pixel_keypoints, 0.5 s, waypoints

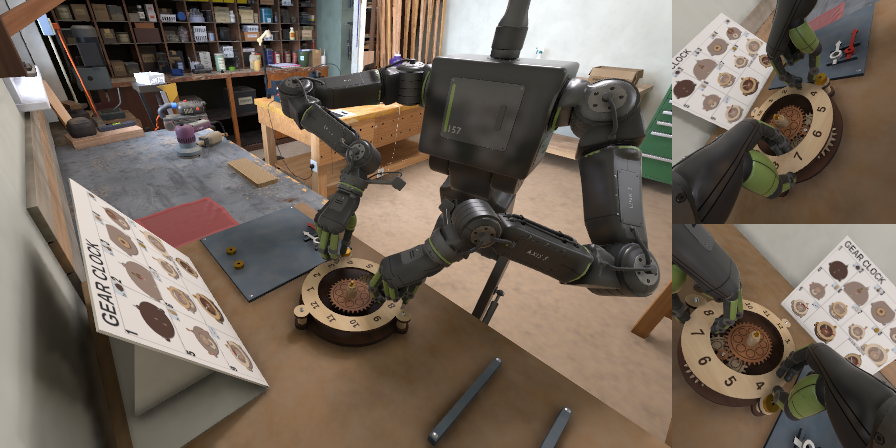R 7 65 724, -1 85 53, -61 42 -68, 16, tips 20 39 121, 24 69 126, 6 69 125, -10 40 64, -22 40 57. L 119 148 634, -4 84 54, 100 7 -3, 26, tips 13 -27 124, 25 -66 125, 7 -70 125, -10 -43 56, -22 -42 51. Base. Camera 1362, 2 -84 -54

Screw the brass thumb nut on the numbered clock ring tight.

R504475508512530526493553492t489463503i500501500m500501500r500500501l501499503 L566538498565609498550608497t506484496i499507498m498511496r500500500l500500500 B500500500
